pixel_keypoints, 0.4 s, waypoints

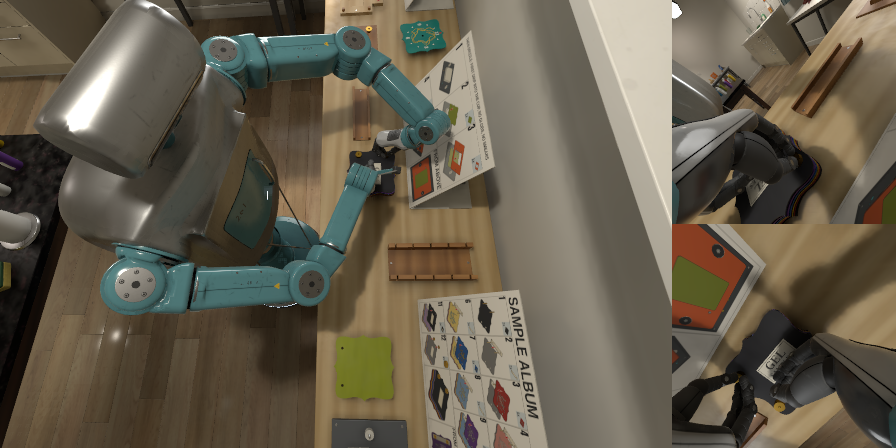R 108 -181 938, 17 -74 65, 0 66 75, 5, tips 15 36 124, 21 57 125, 4 57 126. L 163 -226 963, 7 31 95, 95 28 -16, 0, tips 18 -41 122, 23 -58 124, 6 -52 121. Base. Camera 1718, -6 -32 -95

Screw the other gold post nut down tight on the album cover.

R530455516534409508533422516t500500500i500500500m500515503 L553360504555394503543394503t497512502i502493501m501488503 B500500500
